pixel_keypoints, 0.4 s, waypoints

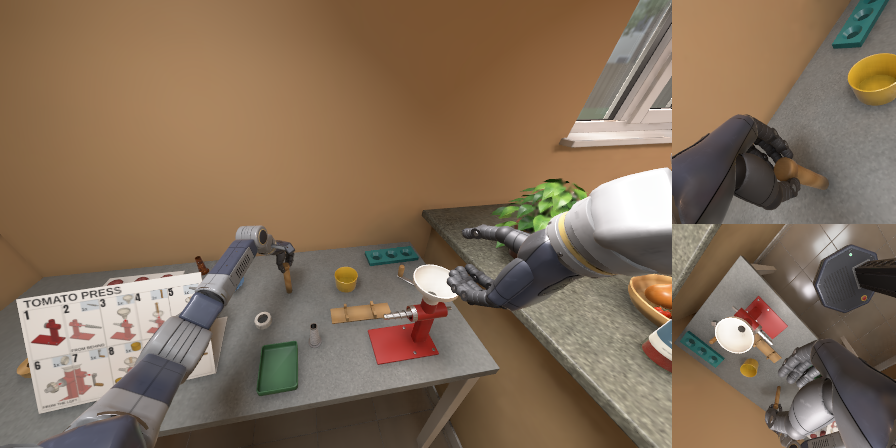R 202 44 335, -26 -19 95, 11 97 23, 42, tips 15 18 124, 21 76 125, 4 75 126, -12 76 122, -28 78 109. L -186 156 834, 0 84 54, -33 51 -80, 24, tips 15 -26 125, 21 -64 126, 4 -66 126, -13 -61 122, -27 -64 109. Base. Camera 722, 0 -84 -54

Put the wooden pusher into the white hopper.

R733597499633515503632569498t500500500i500501500m500500500r500499500l500500500 L445521495448564505451556489t502479493i499514496m500507497r500502500l500501500 B500500500
